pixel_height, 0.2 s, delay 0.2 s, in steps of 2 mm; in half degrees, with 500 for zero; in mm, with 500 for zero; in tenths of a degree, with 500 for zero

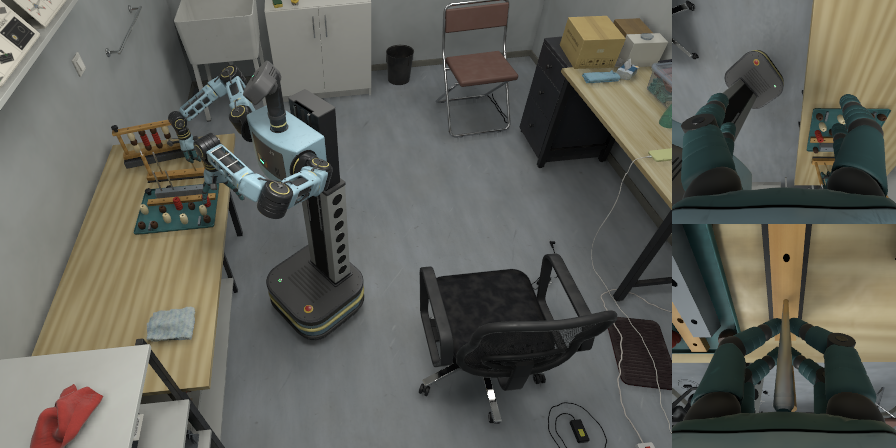R -741 1385 1723, 9 100 1, -9 0 100, 1, tips 18 -7 130, 19 11 131, -19 6 130, -19 -6 130. L -464 1135 1203, 0 100 0, -100 0 -8, 112, tips 19 66 131, 19 -66 131, -19 -66 131, -19 66 131. Base. Camera 2262, -4 74 68, 100 5 0

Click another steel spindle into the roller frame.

R195160432500500500499t500503501i500496501m500498501r500502501 L222194563 B500500500
